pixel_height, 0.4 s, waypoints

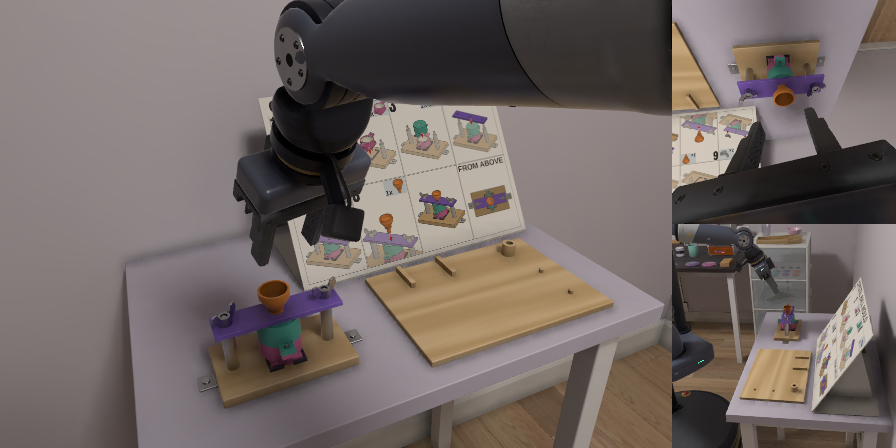R -63 255 447, -27 88 38, -80 1 -60, 50. Camera 450, -2 47 88, 100 5 0

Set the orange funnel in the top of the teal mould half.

done
